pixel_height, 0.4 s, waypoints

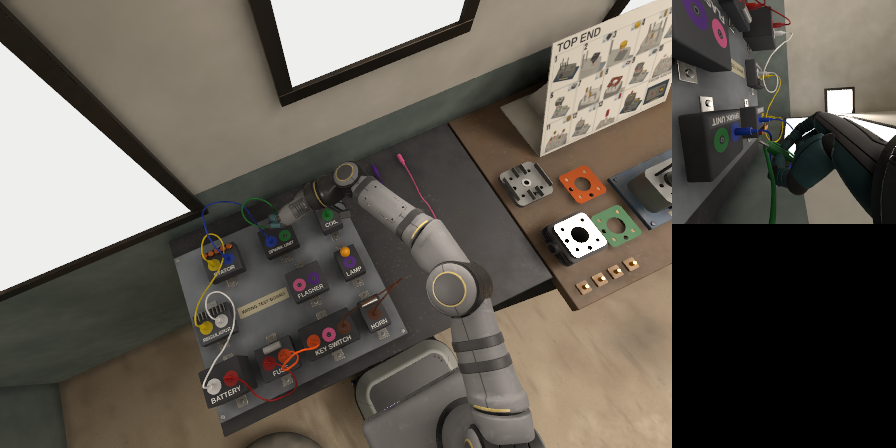R -197 787 324, -67 71 24, -62 -34 -71, 2, tips 15 28 90, 16 47 91, 6 38 53. Base. Camera 901, -6 93 36, 100 6 0

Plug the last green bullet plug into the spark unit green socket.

R274221096502500501498t501504499i501497499m500500501
